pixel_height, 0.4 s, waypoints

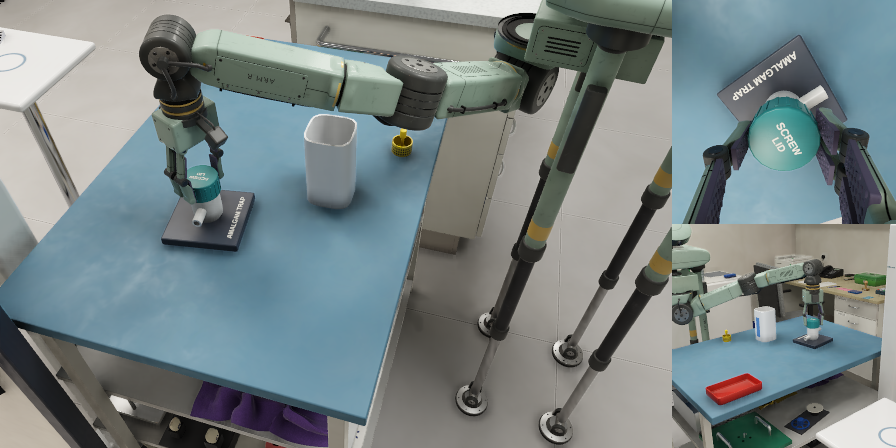R -233 644 711, 0 100 0, -66 0 -75, 59. Base. Camera 748, 0 73 69, 100 0 0

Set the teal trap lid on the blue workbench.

R199177108500456500491 B500500500
